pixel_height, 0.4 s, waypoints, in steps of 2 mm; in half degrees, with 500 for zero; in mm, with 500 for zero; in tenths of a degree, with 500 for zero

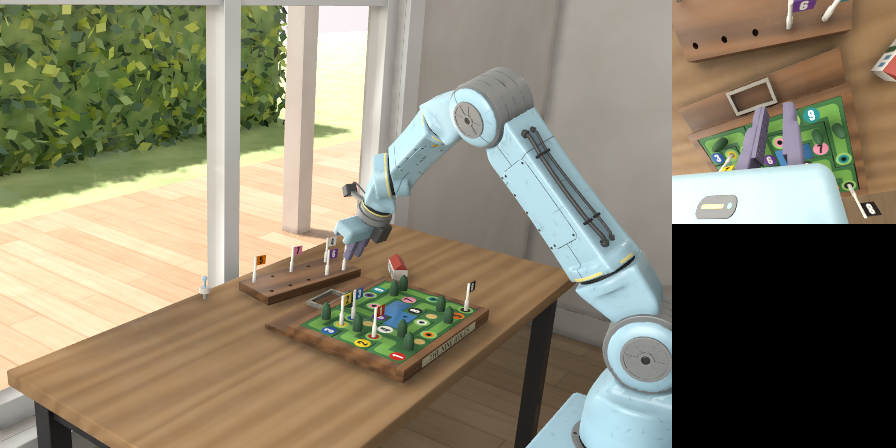R 67 518 1405, -29 91 30, 70 -1 71, 17. Base. Camera 1407, 2 31 95, 100 -5 0

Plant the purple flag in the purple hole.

R339249432496506498500 B500500500
